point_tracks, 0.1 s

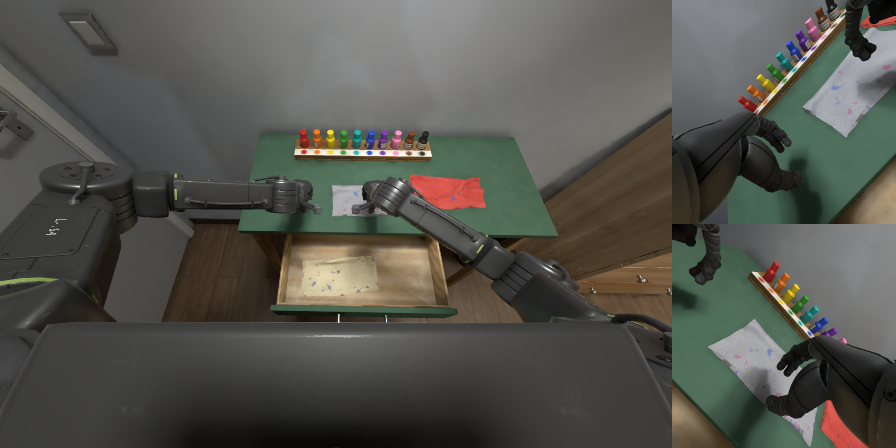R 98 -60 727, 0 47 89, -13 -88 46, 34, tips 12 16 104, 20 63 105, 6 63 105, -9 34 55, -18 32 50. L -90 -62 728, 0 46 89, -17 88 -45, 34, tips 12 -16 105, 20 -63 105, 6 -63 106, -8 -33 56, -18 -33 50. Base. Head 0 62. Camera 1492, 0 -47 -88
0: (373.4, 177.6, 0.621)
1: (369.5, 210.7, 0.715)
2: (366.0, 195.4, 0.740)
3: (0.012, 0.016, 0.104)
4: (0.020, 0.063, 0.105)
5: (0.006, 0.063, 0.105)
6: (-0.009, 0.034, 0.055)
7: (-0.018, 0.032, 0.050)
10: (299.7, 177.0, 0.622)
11: (302.9, 209.9, 0.716)
12: (307.0, 194.8, 0.741)
13: (0.012, -0.016, 0.105)
14: (0.020, -0.063, 0.105)
15: (0.006, -0.063, 0.106)
16: (-0.008, -0.033, 0.056)
17: (-0.018, -0.033, 0.050)
base: (0.000, 0.000, 0.000)
head: (0.002, 1.082)

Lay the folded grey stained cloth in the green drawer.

0: (372.3, 164.1, 0.639)
1: (368.6, 198.2, 0.733)
2: (365.2, 183.5, 0.758)
10: (300.0, 163.3, 0.640)
11: (303.1, 197.4, 0.734)
12: (307.1, 182.8, 0.759)
15: (0.006, -0.064, 0.106)
17: (-0.018, -0.032, 0.049)
head: (0.001, 1.082)
